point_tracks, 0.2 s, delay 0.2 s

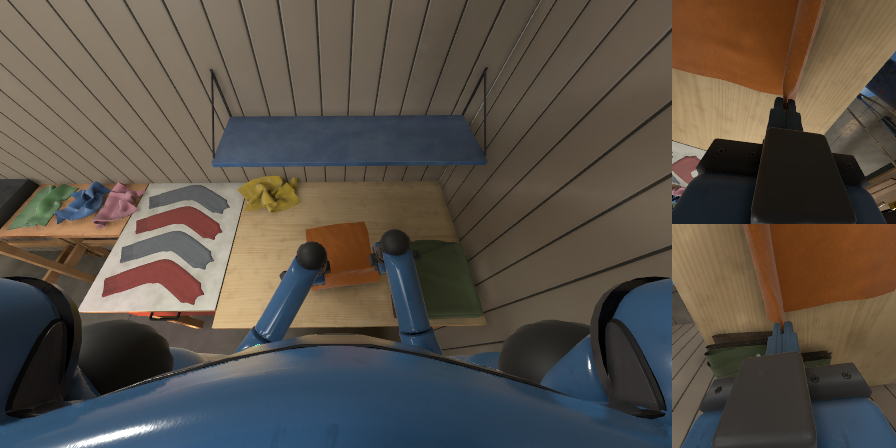R 149 148 789, -2 44 90, -17 -89 43, 3. L -66 180 770, -2 44 90, 17 89 -43, 4. Base. Head 0 58. Camera 857, 0 -53 -85
0: (384.9, 254.5, 0.681)
1: (378.2, 268.3, 0.784)
2: (376.6, 262.0, 0.794)
10: (313.7, 266.0, 0.662)
11: (316.4, 278.9, 0.764)
12: (315.5, 271.9, 0.775)
base: (0.000, 0.000, 0.000)
head: (0.000, 1.012)

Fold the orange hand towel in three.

0: (379.8, 240.3, 0.715)
1: (374.8, 258.0, 0.812)
2: (373.3, 252.8, 0.823)
10: (311.8, 250.7, 0.696)
11: (315.0, 267.9, 0.793)
12: (314.3, 262.0, 0.804)
